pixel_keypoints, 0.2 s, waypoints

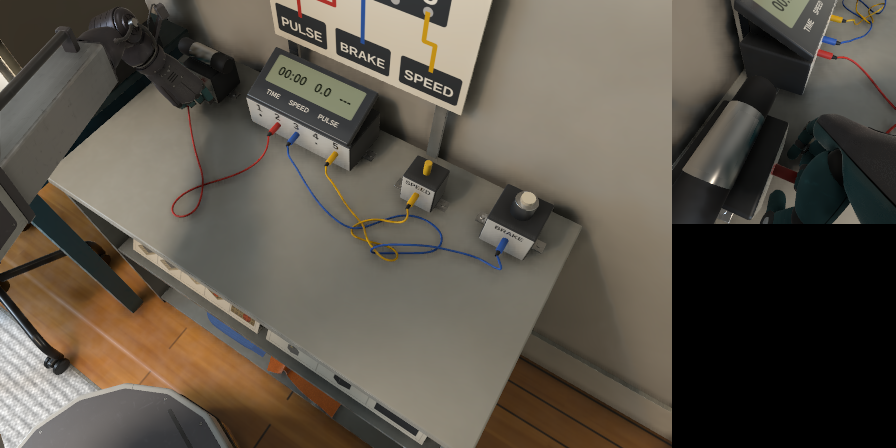R -313 -303 1109, -3 -6 100, 76 65 6, 20, tips 16 20 106, 17 75 106, 7 36 86, -8 31 77, -18 32 67. Base. Camera 827, -3 -50 -86

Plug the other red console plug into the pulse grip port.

R345278499353288499367306499t500500500i500500500m500500500r500500501l500500503 B500500500
